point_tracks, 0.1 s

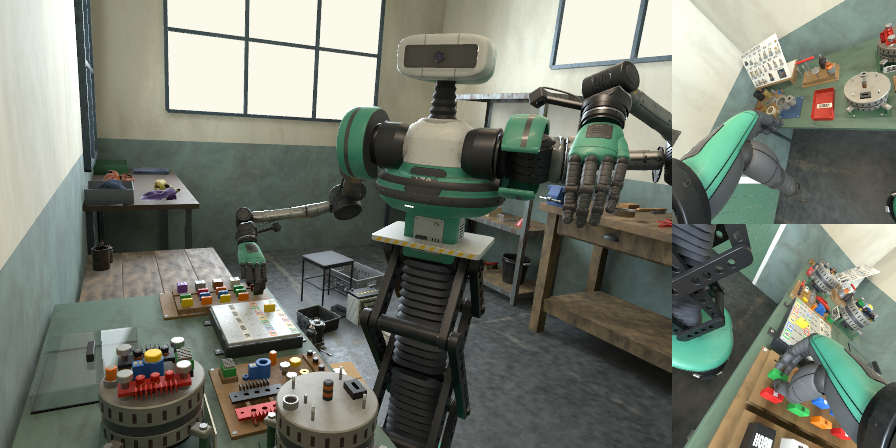R -235 191 1384, -2 99 14, 42 14 -90, 11, tips 15 34 125, 23 60 126, 6 60 125, -10 41 66, -22 39 59. L 362 -21 703, -6 97 22, 49 -16 86, 96, tips 15 12 123, 21 -106 124, 4 -106 125, -13 -107 122, -28 -104 102. Base. Camera 554, 6 -97 -22
0: (256.3, 247.5, 1.367)
1: (255.0, 285.6, 1.398)
2: (257.8, 288.3, 1.370)
3: (0.015, 0.034, 0.125)
4: (0.023, 0.060, 0.126)
5: (0.006, 0.060, 0.125)
6: (-0.010, 0.041, 0.066)
7: (-0.022, 0.039, 0.059)
10: (588.3, 129.0, 0.676)
11: (575.3, 204.5, 0.753)
12: (571.8, 215.2, 0.653)
13: (0.015, 0.012, 0.123)
14: (0.021, -0.106, 0.124)
15: (0.004, -0.106, 0.125)
16: (-0.013, -0.107, 0.122)
17: (-0.028, -0.104, 0.102)
base: (0.000, 0.000, 0.000)

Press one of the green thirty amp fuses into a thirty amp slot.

0: (256.3, 247.5, 1.367)
1: (255.5, 286.1, 1.393)
2: (257.3, 287.8, 1.375)
3: (0.015, 0.039, 0.125)
4: (0.023, 0.054, 0.126)
5: (0.006, 0.056, 0.125)
6: (-0.010, 0.041, 0.065)
7: (-0.021, 0.039, 0.060)
10: (588.2, 129.1, 0.676)
11: (575.2, 204.5, 0.753)
12: (571.7, 215.2, 0.653)
